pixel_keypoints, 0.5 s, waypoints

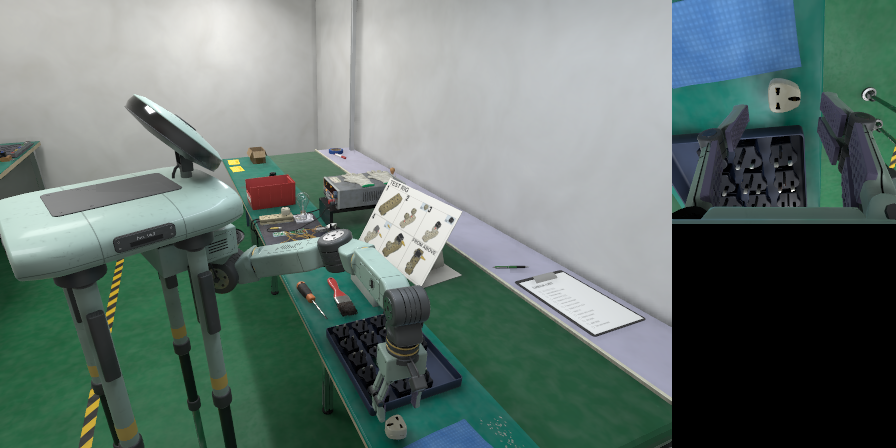R 128 374 843, 0 91 41, -96 11 -25, 70. Base. Camera 781, 0 -91 -41

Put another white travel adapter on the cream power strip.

R562734529574790526542803531 B500500500
